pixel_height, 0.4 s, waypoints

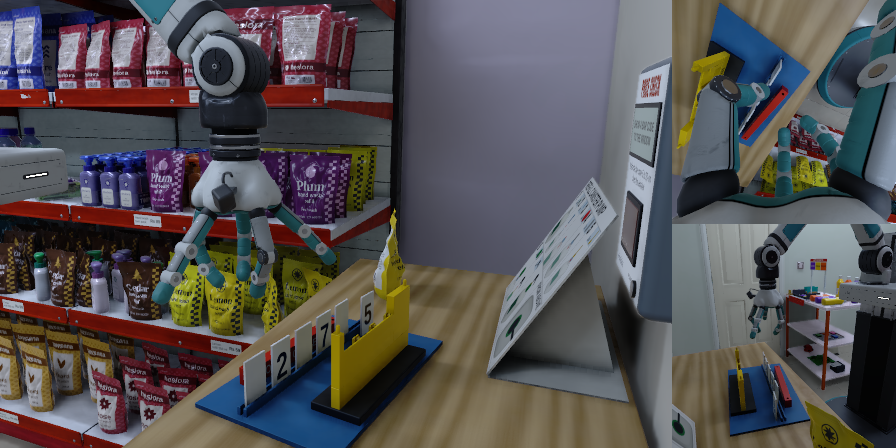R -120 206 617, 0 100 0, -63 -1 78, 50, tips 0 -40 146, 113 -37 129, 17 24 147, -17 24 147, -113 -37 129. Base. Camera 380, 0 22 98, 100 0 0

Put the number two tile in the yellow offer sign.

R266302132500473499485t500510499i501500500m497495499r503495499l499500500
